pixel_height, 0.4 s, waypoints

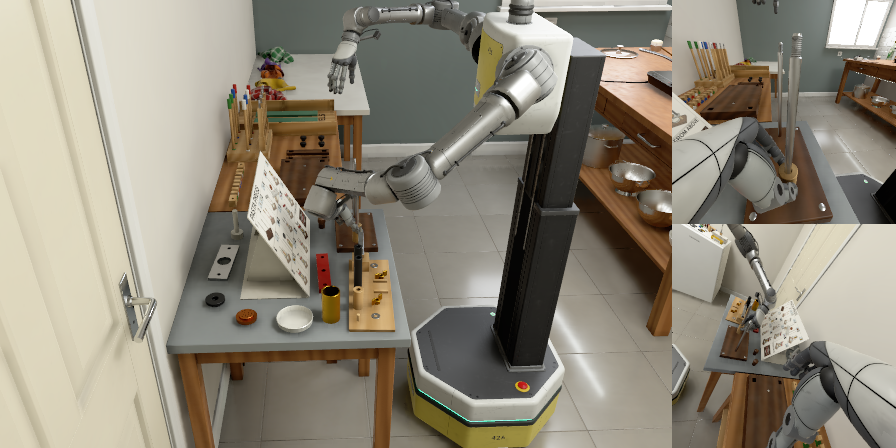R 33 633 2033, 0 100 0, -47 0 -88, 104, tips 9 -10 133, 25 112 135, 6 113 135, -11 113 131. L 57 935 1558, 56 82 12, 21 0 -98, 11, tips 15 -31 134, 16 -69 135, 7 -48 68, -11 -47 60. Base. Camera 1007, 0 51 86, 100 0 0

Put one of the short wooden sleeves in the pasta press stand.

R345084374500500500500t500500500i500500500m500500500r500500500 L355226072500500500498t500501500i500499500m500500500r500500500 B500500500
